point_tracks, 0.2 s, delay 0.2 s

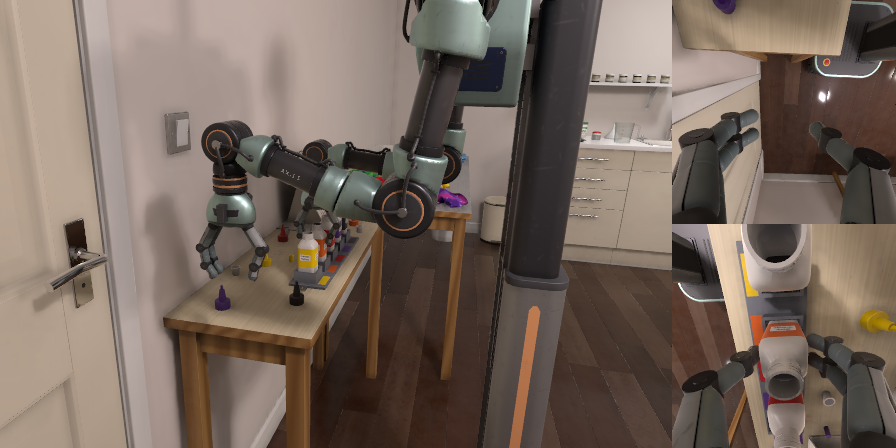R -51 41 1341, -2 96 29, -97 -9 23, 47, tips 0 -32 145, 12 32 146, -12 32 146. L -187 85 896, -2 96 28, 97 9 -24, 56, tips 0 37 145, 12 -36 147, -12 -36 147. Base. Camera 513, 2 -96 -28
0: (316.8, 195.2, 1.307)
1: (328.0, 239.0, 1.334)
2: (304.7, 236.6, 1.349)
3: (0.000, -0.032, 0.145)
4: (0.012, 0.032, 0.146)
5: (-0.012, 0.032, 0.146)
10: (230.2, 205.9, 0.862)
11: (252.0, 271.6, 0.887)
12: (214.1, 266.9, 0.905)
13: (0.000, 0.037, 0.145)
14: (0.012, -0.036, 0.147)
15: (-0.012, -0.036, 0.147)
base: (0.000, 0.000, 0.000)

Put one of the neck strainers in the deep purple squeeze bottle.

0: (317.2, 180.9, 1.297)
1: (330.1, 225.4, 1.323)
2: (303.4, 222.9, 1.340)
3: (0.000, -0.037, 0.145)
4: (0.012, 0.036, 0.146)
5: (-0.012, 0.036, 0.146)
10: (230.1, 205.8, 0.862)
11: (252.1, 271.6, 0.887)
12: (213.9, 266.9, 0.905)
13: (0.000, 0.038, 0.145)
